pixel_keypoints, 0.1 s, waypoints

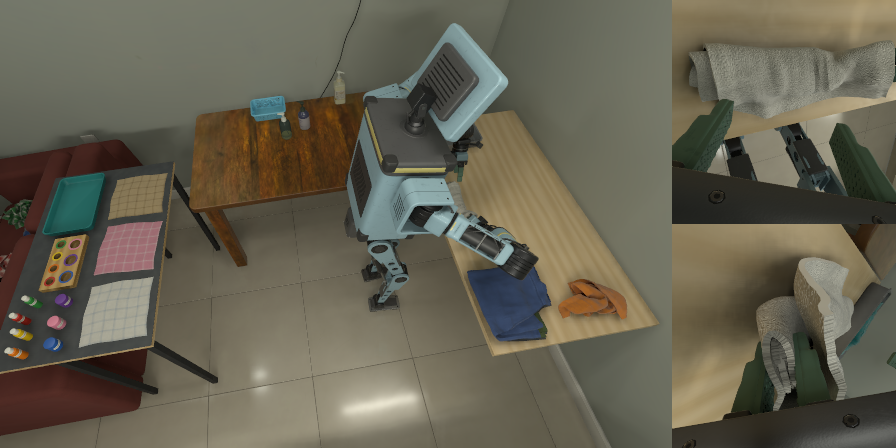R 605 -28 1626, -10 -39 92, -73 -59 -33, 16. L 563 -228 1626, 10 83 56, -11 56 -82, 80. Base. Camera 2207, -4 -55 -83

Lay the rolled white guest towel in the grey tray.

R641505501630492499628487502 L624392494620437496621419498 B500500500
